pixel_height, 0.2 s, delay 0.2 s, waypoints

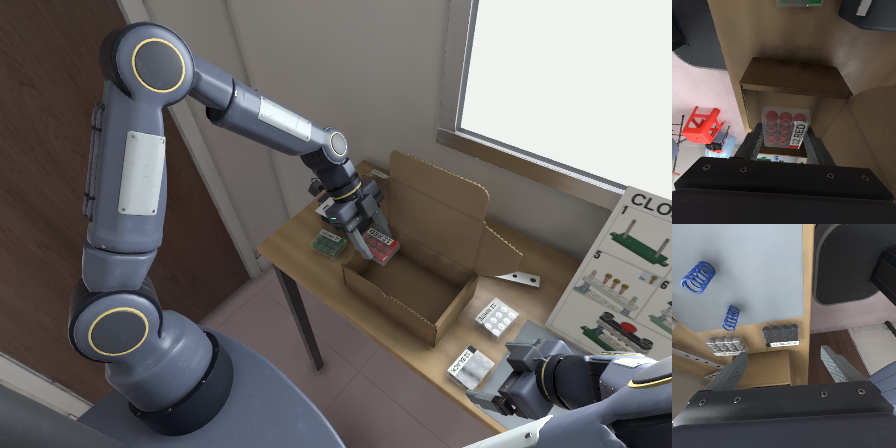R 189 666 251, -39 82 43, -74 0 -67, 104. L 12 620 505, 37 87 -32, 66 -1 75, 55. Base. Camera 745, -8 74 67, 99 11 0

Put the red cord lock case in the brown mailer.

R494371080500500501500 L407261119499503500489 B500500500
